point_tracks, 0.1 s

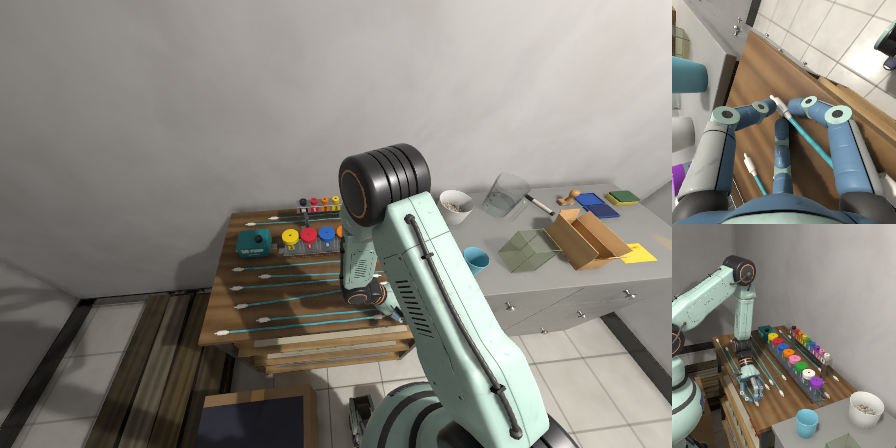R 233 260 744, 74 39 55, -67 51 53, 17, tips 0 -19 147, 15 5 145, -15 5 144. Base. Head -6 50. Camera 1552, 0 -64 -77
0: (384.6, 296.1, 0.678)
1: (412.7, 302.2, 0.734)
2: (402.9, 306.1, 0.754)
3: (0.000, -0.019, 0.147)
4: (0.015, 0.005, 0.145)
5: (-0.015, 0.005, 0.144)
base: (0.000, 0.000, 0.000)
head: (-0.105, 0.872)

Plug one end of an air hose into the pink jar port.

0: (385.1, 296.3, 0.680)
1: (411.7, 303.0, 0.739)
2: (404.5, 305.8, 0.753)
3: (0.000, -0.014, 0.147)
4: (0.004, 0.002, 0.145)
5: (-0.004, 0.002, 0.145)
